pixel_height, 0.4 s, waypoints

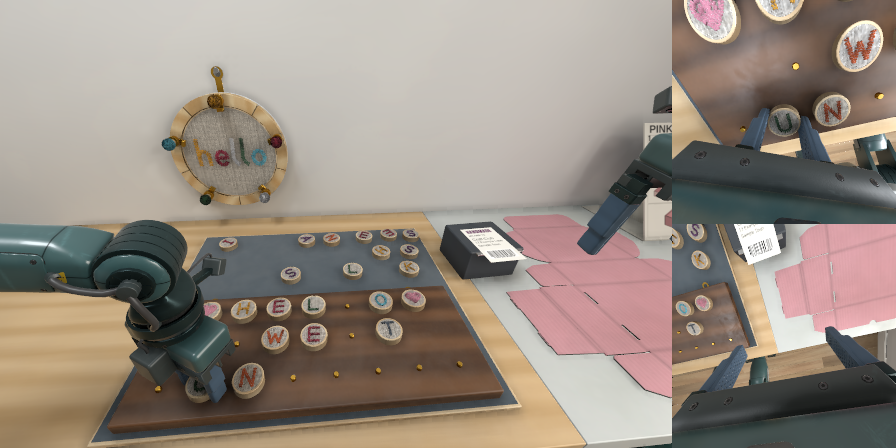R 358 184 261, 0 99 14, 100 -1 7, 110. L -179 372 196, 0 100 -1, 91 0 -41, 41. Base. Camera 413, 0 53 85, 100 0 0

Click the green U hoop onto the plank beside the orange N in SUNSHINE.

R639238229500500500500 L200380045500500500489 B500500500
